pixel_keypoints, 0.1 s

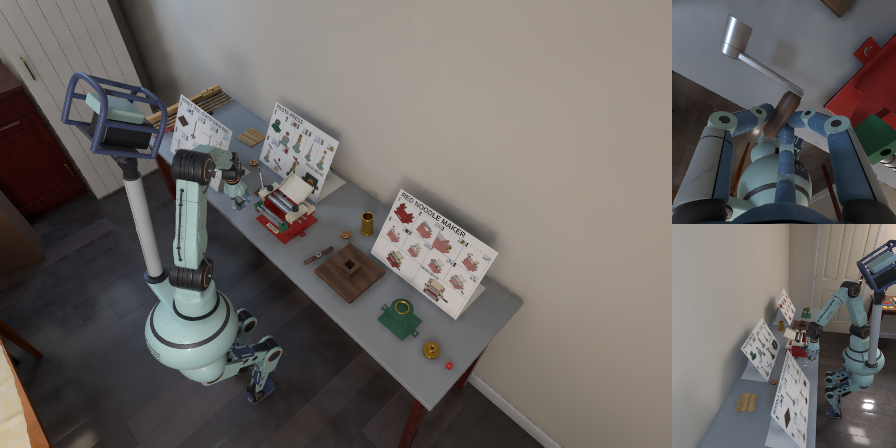R -413 -79 1836, 2 65 76, 75 49 -45, 14, tips 0 -21 147, 8 9 142, -8 9 142. Base. Camera 1396, -2 -65 -76

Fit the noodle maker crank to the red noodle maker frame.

R396437479399466478403470482t500516493i494492495m506492495 B500500500
